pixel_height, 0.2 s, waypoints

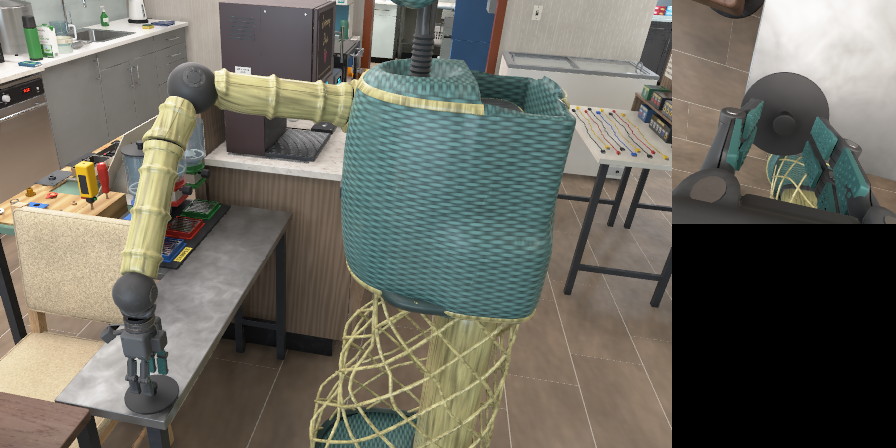R -381 891 922, 1 100 0, 19 0 98, 57. Base. Camera 952, 2 46 89, 100 -4 0

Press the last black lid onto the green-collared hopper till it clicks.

R149383040500500500485 B500500500
